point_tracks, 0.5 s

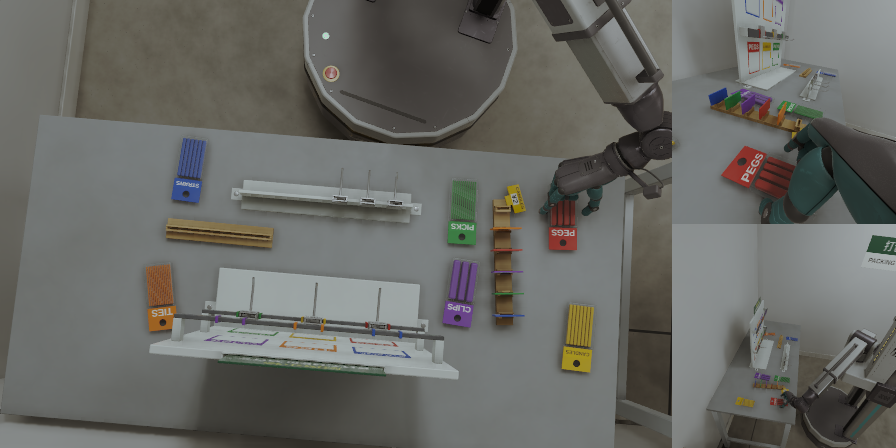R 452 -28 1310, -1 59 81, -100 -2 0, 43, tips 15 5 122, 15 90 122, 6 36 86, -9 32 79, -18 32 70. Base. Camera 2066, 0 -10 -99
0: (583.1, 169.4, 1.213)
1: (579.8, 209.3, 1.310)
2: (548.0, 208.5, 1.310)
3: (0.015, 0.005, 0.122)
4: (0.015, 0.090, 0.122)
5: (0.006, 0.036, 0.086)
6: (-0.009, 0.032, 0.079)
7: (-0.018, 0.032, 0.070)
base: (0.000, 0.000, 0.000)

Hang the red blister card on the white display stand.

0: (596.6, 162.9, 1.151)
1: (591.9, 205.3, 1.248)
2: (558.9, 204.5, 1.248)
3: (0.015, 0.006, 0.122)
5: (0.006, 0.036, 0.087)
6: (-0.009, 0.032, 0.078)
7: (-0.018, 0.033, 0.071)
